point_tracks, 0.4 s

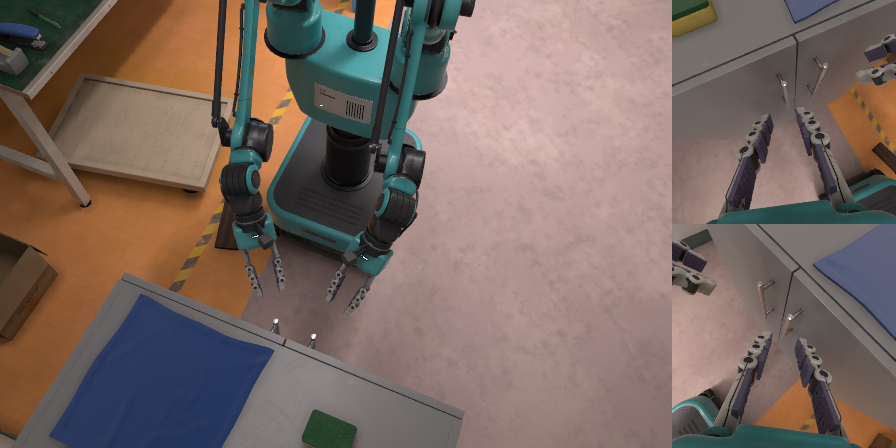R -150 136 1269, 17 88 44, -96 26 -14, 36. L 13 167 1251, -41 78 47, -81 -55 21, 36. Camera 1988, 3 -48 -88
0: (255.2, 236.8, 1.217)
1: (280.0, 280.2, 1.273)
2: (255.6, 287.1, 1.265)
10: (364.9, 258.1, 1.194)
11: (330.7, 291.5, 1.256)
12: (351.4, 306.4, 1.245)

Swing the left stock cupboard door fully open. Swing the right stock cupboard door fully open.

0: (263.8, 259.8, 1.216)
1: (284.0, 297.5, 1.291)
2: (259.6, 302.9, 1.283)
10: (338.3, 281.4, 1.201)
11: (313.5, 311.3, 1.281)
12: (334.4, 324.6, 1.268)
